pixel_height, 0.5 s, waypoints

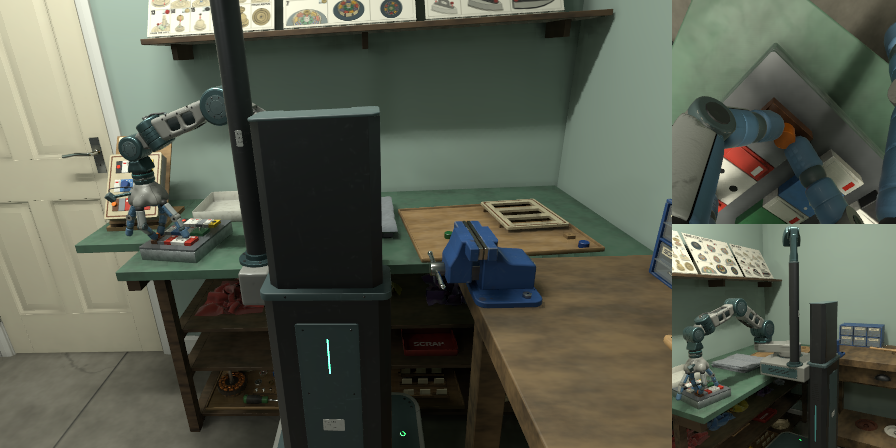R -567 469 1175, 1 100 0, 23 0 97, 9, tips 0 -14 156, 98 0 156, 0 14 156, -97 0 156. Base. Camera 539, -2 37 93, 100 6 0

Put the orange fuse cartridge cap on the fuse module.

R156232069500500500505t500496500i500500500m500504500r500500500
